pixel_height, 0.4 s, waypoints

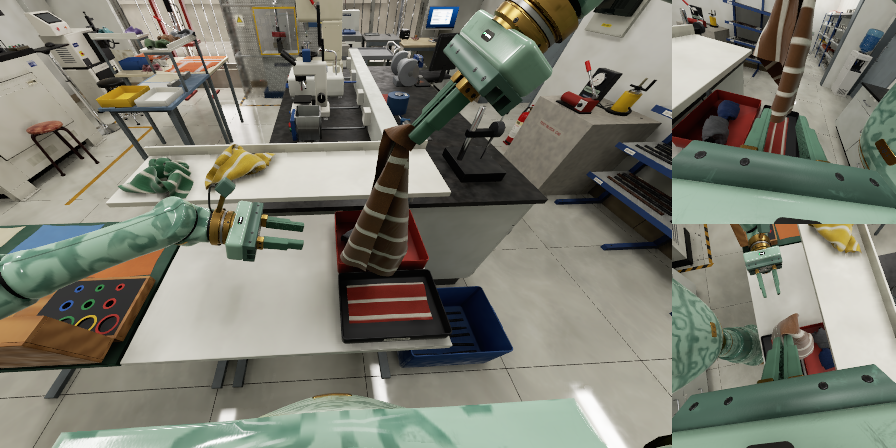R 114 142 299, -54 84 8, -3 -11 99, 2. L -78 349 285, 96 27 8, 8 -1 -100, 35. Base. Head -3 48. Camera 688, 0 74 67, 100 0 0

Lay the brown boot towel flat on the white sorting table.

R415133544504496480499 L304232333500505492500 B500500500 E499500
